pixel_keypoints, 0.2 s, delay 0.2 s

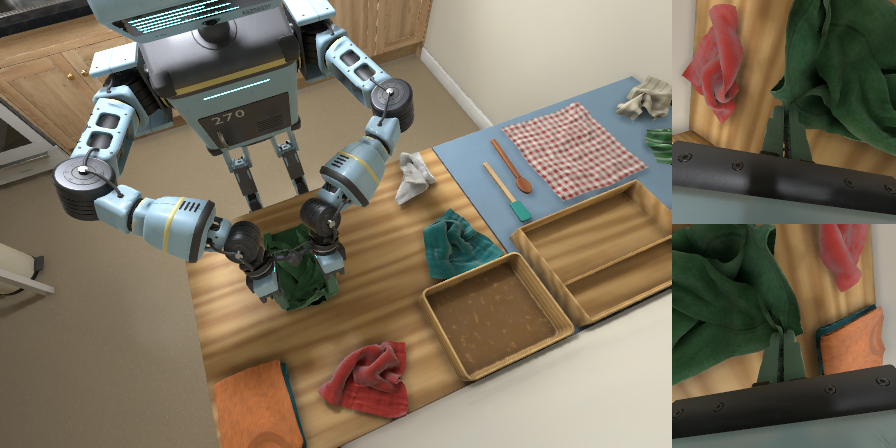R -131 196 794, 32 76 57, 23 52 -82, 3. L -13 157 812, 10 84 54, -36 -47 80, 4. Base. Camera 1704, -5 -47 -88

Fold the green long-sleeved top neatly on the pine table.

R415526504437575498438581505 L477495503482549504486559496 B500500500
